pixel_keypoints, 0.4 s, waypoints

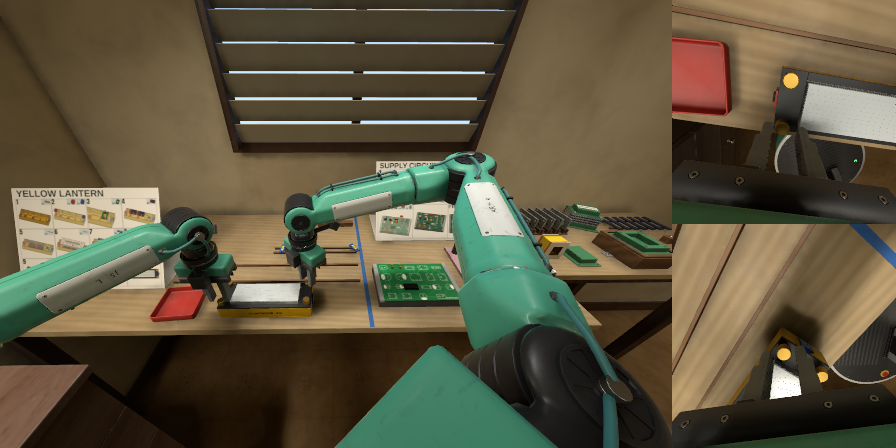R -78 148 615, 0 83 56, 71 39 -58, 26. L -293 180 563, 0 83 56, 100 0 0, 27. Base. Camera 546, 0 -83 -56

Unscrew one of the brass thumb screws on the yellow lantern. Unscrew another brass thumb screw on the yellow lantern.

R467530504468571510473589497 L368555504391611490377602518 B500500500
